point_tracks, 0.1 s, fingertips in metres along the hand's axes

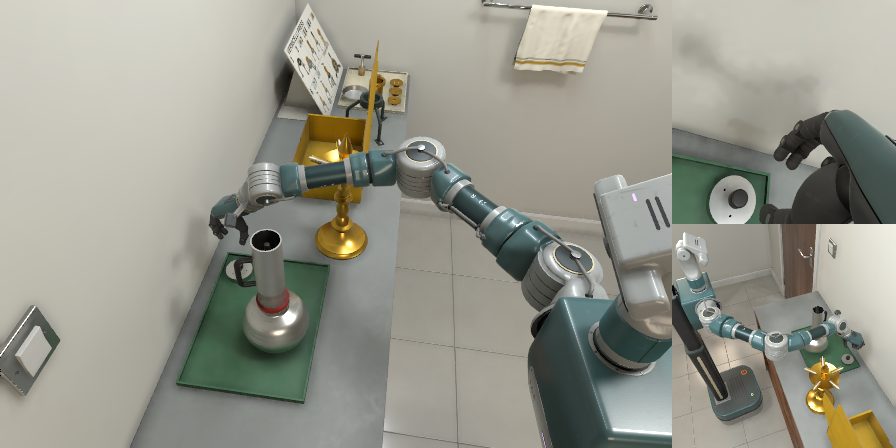R -250 30 1154, -1 71 71, -89 -33 31, 42, tips 14 19 124, 24 75 125, 6 75 125, -10 40 66, -22 39 59. Base. Camera 992, 3 -71 -71
0: (223.6, 198.6, 1.069)
1: (241.7, 240.0, 1.144)
2: (220.6, 231.3, 1.164)
3 thumb: (0.014, 0.019, 0.124)
4 index: (0.024, 0.075, 0.125)
5 middle: (0.006, 0.075, 0.125)
6 ring: (-0.010, 0.040, 0.066)
7 little: (-0.022, 0.039, 0.059)
base: (0.000, 0.000, 0.000)

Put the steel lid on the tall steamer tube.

0: (226.6, 213.3, 1.101)
1: (243.5, 252.8, 1.176)
2: (223.1, 243.7, 1.196)
3 thumb: (0.015, 0.019, 0.124)
7 little: (-0.021, 0.039, 0.059)
